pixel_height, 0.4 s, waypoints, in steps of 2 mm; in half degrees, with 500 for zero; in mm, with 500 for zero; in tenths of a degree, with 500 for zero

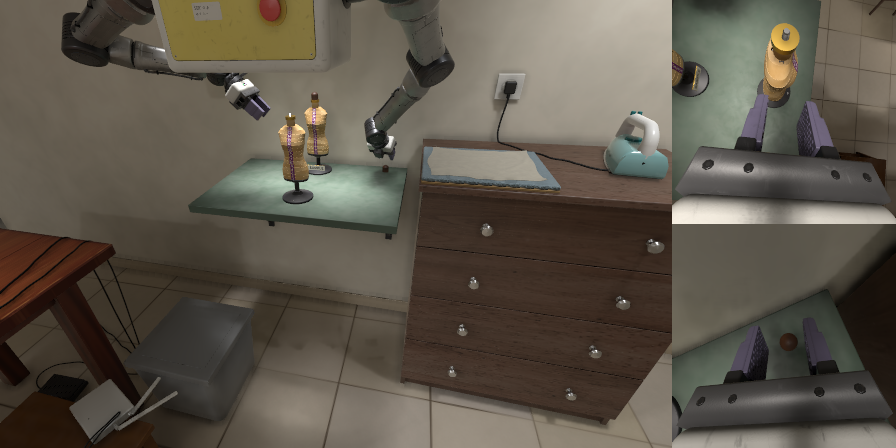R 188 446 1278, 34 71 62, 87 0 -49, 41. L -241 227 1074, 69 70 -18, -25 1 -97, 35. Base. Camera 1340, -1 51 86, 100 3 0

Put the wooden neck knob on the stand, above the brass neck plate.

R385164422500500500494 L260111557 B500500500
